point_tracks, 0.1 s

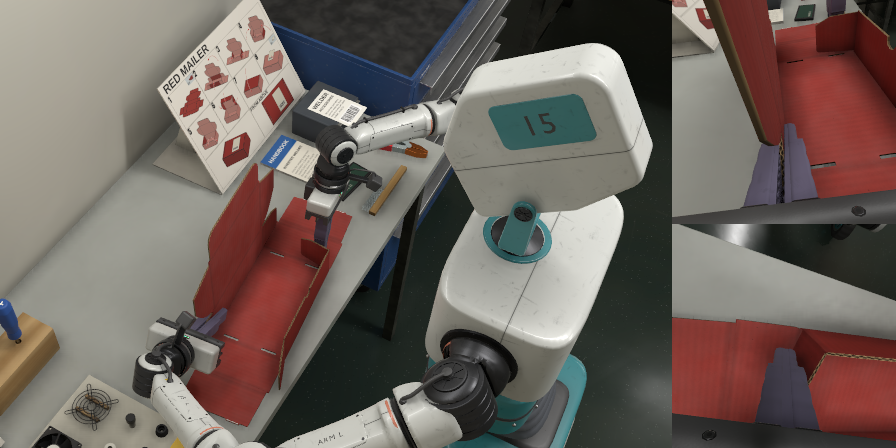R -33 48 1812, -13 75 65, -32 59 -74, 0. L -226 174 1698, 30 -30 91, 92 33 -19, 3. Base. Camera 1477, 6 -63 -78
0: (326.0, 201.6, 1.734)
1: (320.5, 243.6, 1.820)
2: (317.2, 249.5, 1.805)
10: (189.2, 339.7, 1.589)
11: (222.5, 315.8, 1.696)
12: (211.9, 311.6, 1.700)
base: (0.000, 0.000, 0.000)

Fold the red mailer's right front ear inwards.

0: (317.7, 207.9, 1.724)
1: (312.2, 251.2, 1.807)
2: (307.5, 256.5, 1.792)
10: (190.4, 340.8, 1.593)
11: (224.0, 316.8, 1.699)
12: (214.6, 312.9, 1.703)
